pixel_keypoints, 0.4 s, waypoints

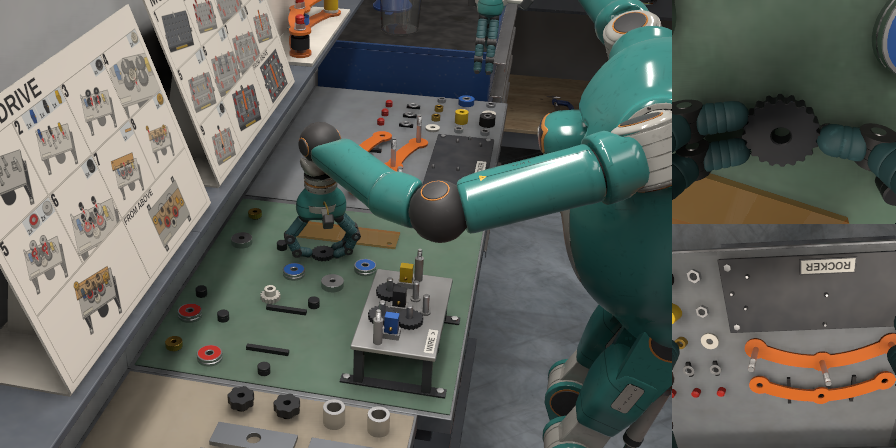R 313 -354 1880, 0 86 52, -22 50 -84, 126, tips 0 -75 146, 12 74 147, -12 74 147. L -26 59 1686, 1 85 52, -99 8 -11, 36, tips 0 27 129, 12 -27 130, -12 -26 130. Base. Camera 919, 0 -86 -52

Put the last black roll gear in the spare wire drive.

R653161500 L484460498474545499495542497t500496499i500503499m500503499 B500500500
